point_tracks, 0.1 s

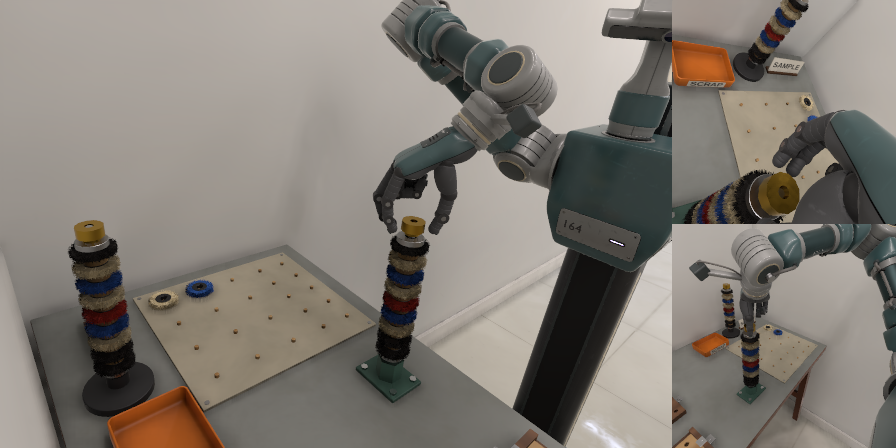R 109 -1 605, -7 90 43, -99 -9 4, 44, tips 15 17 124, 24 76 125, 7 76 125, -10 40 66, -21 39 60. Base. Camera 535, 8 -90 -43
0: (425.5, 138.8, 0.553)
1: (434.9, 224.4, 0.603)
2: (389.7, 220.3, 0.606)
3: (0.015, 0.017, 0.124)
4: (0.024, 0.076, 0.125)
5: (0.007, 0.076, 0.125)
6: (-0.010, 0.040, 0.066)
7: (-0.021, 0.039, 0.060)
base: (0.000, 0.000, 0.000)

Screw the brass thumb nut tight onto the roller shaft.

0: (426.0, 139.3, 0.553)
1: (431.7, 220.5, 0.616)
2: (392.7, 225.0, 0.594)
7: (-0.021, 0.039, 0.059)
